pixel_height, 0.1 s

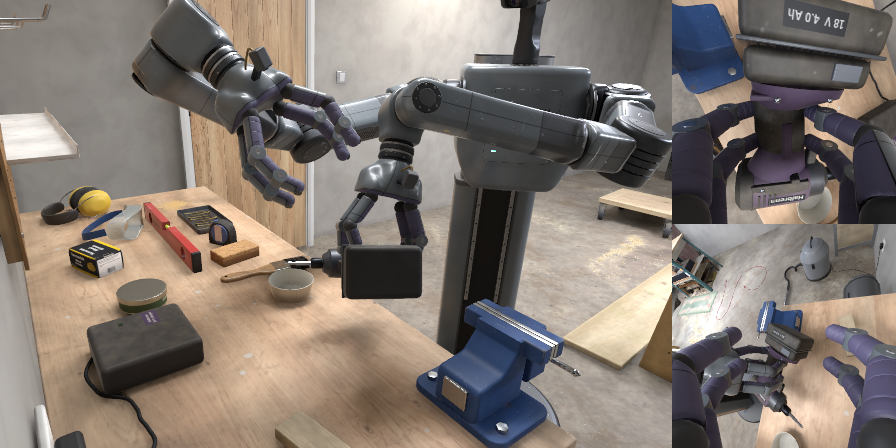R -22 159 641, 71 65 -27, -63 40 -66, 99, tips 22 -59 175, 22 59 176, -22 60 175, -22 -60 176. L 72 344 713, -18 89 -41, -95 -27 -15, 50, tips 22 30 176, 22 -40 176, -22 -36 176, -22 34 176. Camera 518, 1 36 93, 100 -2 0

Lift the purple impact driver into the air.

R322163363500500499499t500500500i500500500m500500500r500500500 L380258189488514498485t501464484i500550479m500550478r500452478
